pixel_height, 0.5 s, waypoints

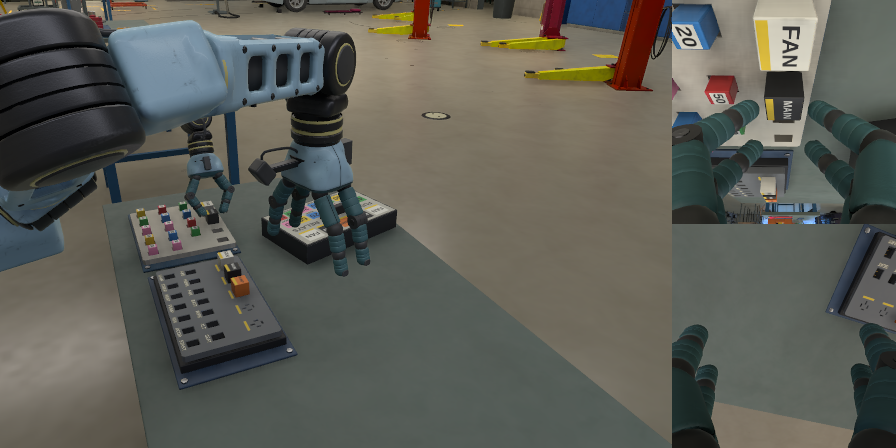R -19 325 590, 0 100 0, -68 0 73, 112, tips 19 -66 131, 19 66 131, -19 66 131, -19 -66 131. L -289 558 1157, 19 89 -41, 90 0 43, 36, tips 18 26 131, 19 -27 131, -19 -26 131, -19 26 131. Base. Camera 599, 1 46 89, 100 -2 0

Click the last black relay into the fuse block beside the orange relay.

R315239274500500500500 L212210035500500500494t500494499i500504500m500504500r500496500 B500500500
